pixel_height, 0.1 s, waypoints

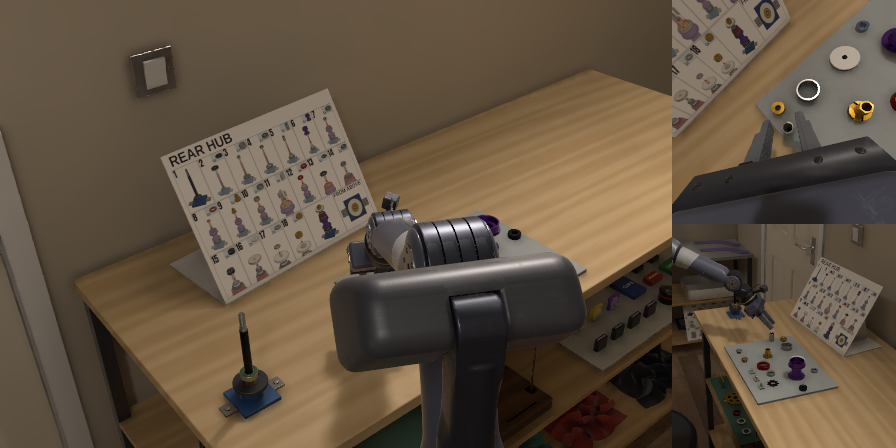R 37 853 1170, -11 76 64, 99 0 16, 34. Base. Camera 938, -2 54 84, 100 4 0

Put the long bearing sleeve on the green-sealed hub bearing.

R374283050500500500500 B500500500
